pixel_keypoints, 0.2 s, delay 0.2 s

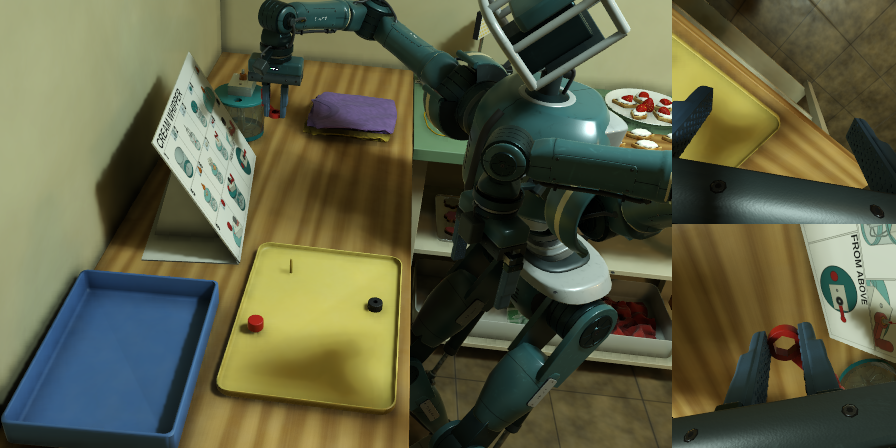R -133 -246 1577, -7 82 56, -99 -11 3, 24. L 214 76 1081, -7 82 57, 40 55 -74, 110. Base. Camera 1758, 7 -82 -57

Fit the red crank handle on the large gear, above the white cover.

R424210553427287551419285553 L657476500 B500500500
